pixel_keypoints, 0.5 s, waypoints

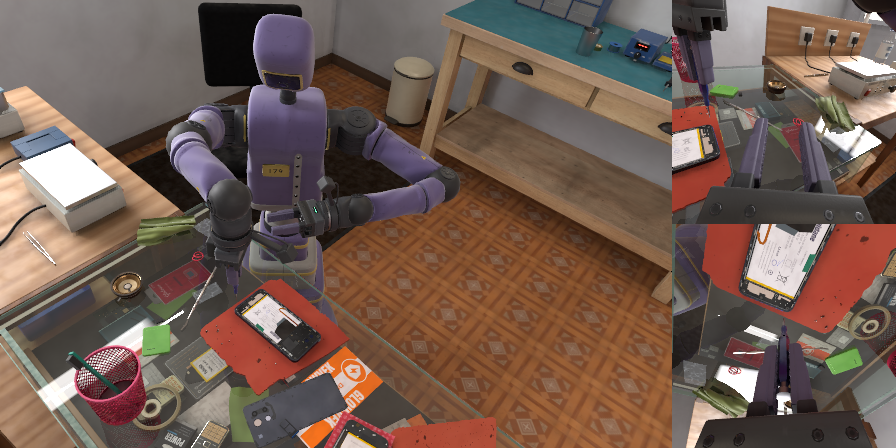R -180 90 864, -10 71 70, -15 68 -72, 9. L -121 0 971, -94 16 -30, -32 -68 65, 28. Camera 788, 9 -71 -69

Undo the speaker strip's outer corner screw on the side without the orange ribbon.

R395515507402580501394590510 L495484499436486500442511500
